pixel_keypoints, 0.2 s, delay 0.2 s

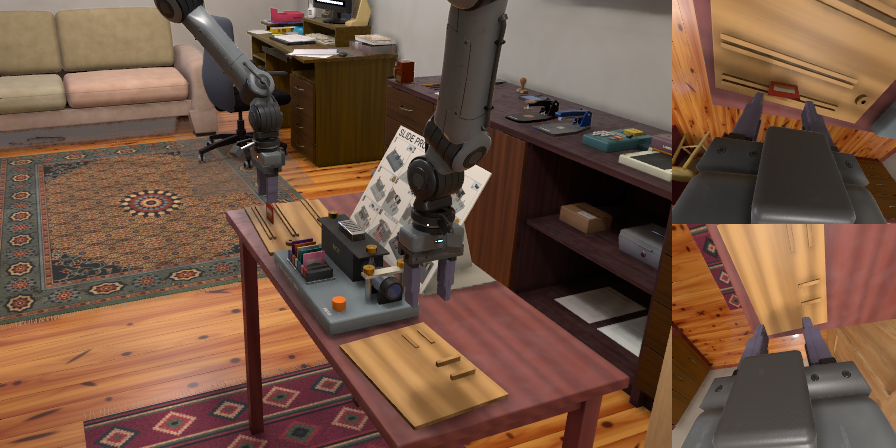R 153 117 1131, 0 92 39, 92 -14 36, 50. L -181 -79 1803, -1 92 38, 42 35 -84, 56. Base. Camera 718, 1 -92 -39

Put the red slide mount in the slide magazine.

R594504500572609500608597500 L431402504437473505428460505 B500500500
